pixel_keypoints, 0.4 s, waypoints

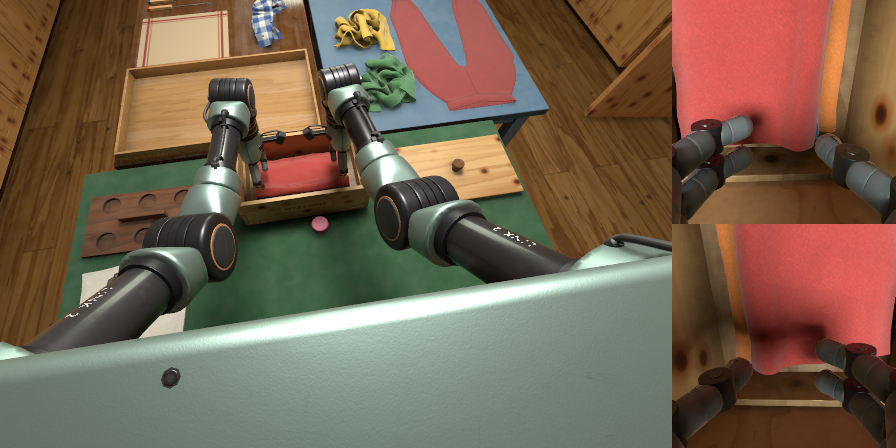R 10 -154 813, 2 49 87, -16 -86 49, 42, tips 0 -30 146, 12 29 147, -12 28 146. L -192 -123 799, 1 50 87, 16 85 -49, 41, tips 0 30 145, 12 -29 146, -12 -29 146. Base. Camera 769, 0 -41 -91

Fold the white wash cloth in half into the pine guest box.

R501306437503380452499348451t500500500i500500500m500501500 L404325436419396453418366449t500500500i500500500m500500500 B500500500
